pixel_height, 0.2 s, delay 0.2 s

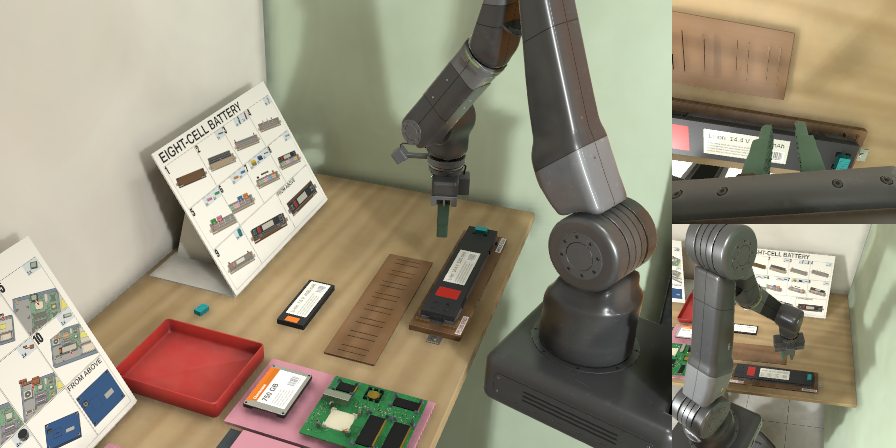R 199 755 1346, 1 100 0, 14 0 99, 23. Base. Camera 842, 0 49 87, 100 1 0

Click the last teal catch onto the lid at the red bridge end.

R398238092500450500503
